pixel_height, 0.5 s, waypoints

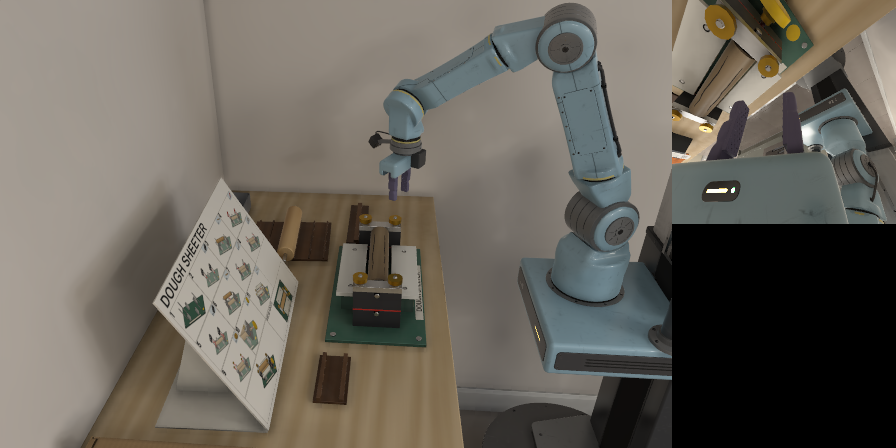R 147 586 1179, 1 100 -1, 58 0 82, 42. Base. Camera 783, 0 50 87, 100 1 0

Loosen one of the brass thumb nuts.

R404196174500527500500 B500500500
